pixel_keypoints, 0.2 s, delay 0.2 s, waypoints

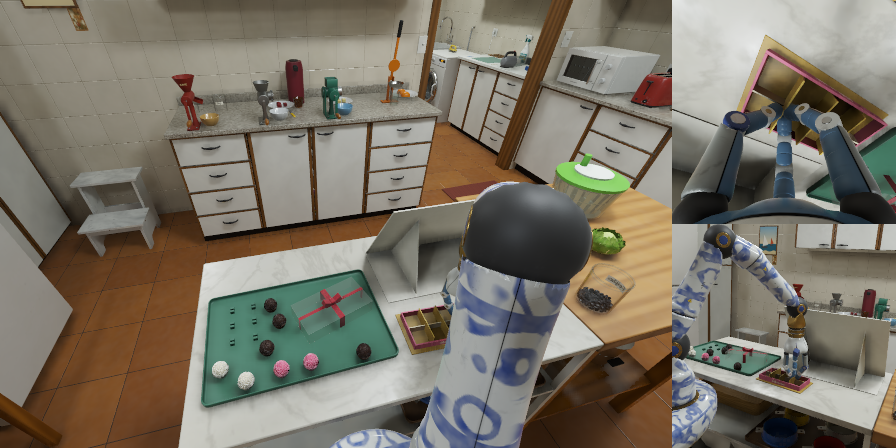R 291 214 731, 4 78 63, -98 15 -12, 1, tips 0 -10 147, 6 4 146, -7 5 146. Base. Camera 651, 0 -79 -61

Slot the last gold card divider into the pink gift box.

R631582500625629501614633499t500496499i504502500m498501499 B500500500
